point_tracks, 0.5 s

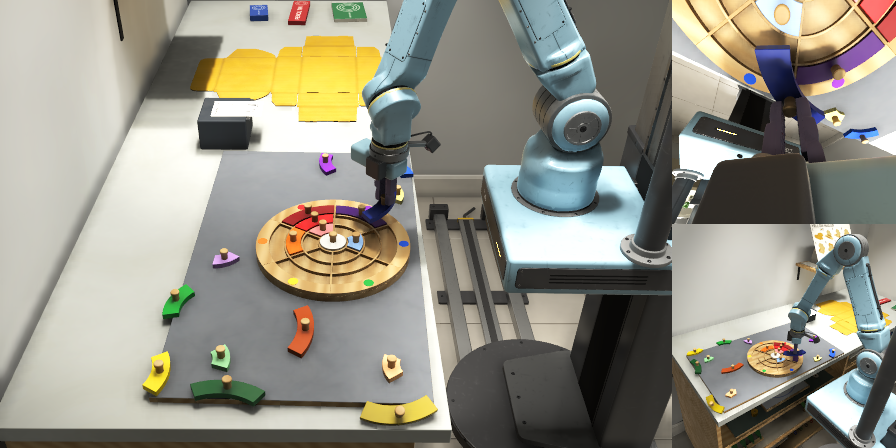R 94 -50 1352, 1 81 59, -69 -42 59, 12. Base. Camera 859, 0 -81 -58
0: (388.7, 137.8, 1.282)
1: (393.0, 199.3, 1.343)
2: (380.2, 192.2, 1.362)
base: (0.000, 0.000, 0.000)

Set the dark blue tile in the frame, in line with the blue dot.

0: (395.0, 167.2, 1.270)
1: (397.9, 225.3, 1.337)
2: (387.3, 223.1, 1.343)
